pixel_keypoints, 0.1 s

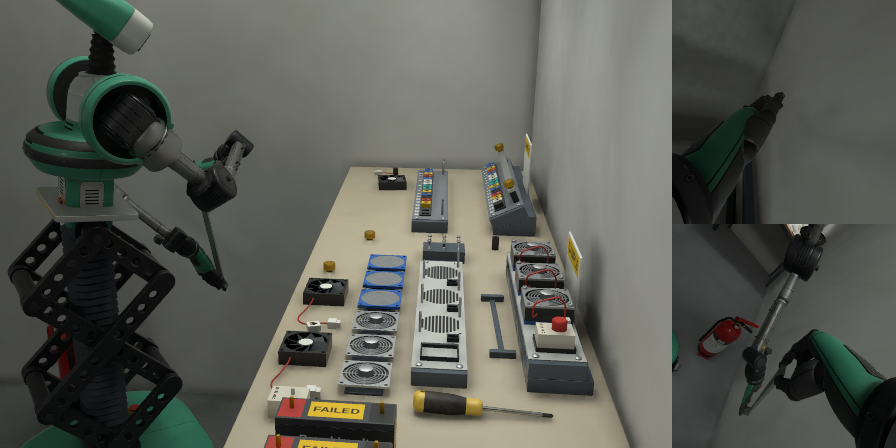R -394 -83 2427, -12 82 56, -94 -27 19, 4, tips 14 33 124, 16 60 125, 7 45 63, -10 43 56, -22 42 51. L -388 100 2709, 56 -24 79, -5 -96 -26, 30, tips 55 -104 74, 27 -143 97, 4 -154 102, -17 -145 98, -40 -123 85. Base. Camera 1509, -1 -95 -31

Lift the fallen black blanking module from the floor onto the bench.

R366402500368456500363454499t504525490i505474488m500500500r500499500l500500500 L356558500381534500382552499t500500500i500500500m500500501r500500500l500500500
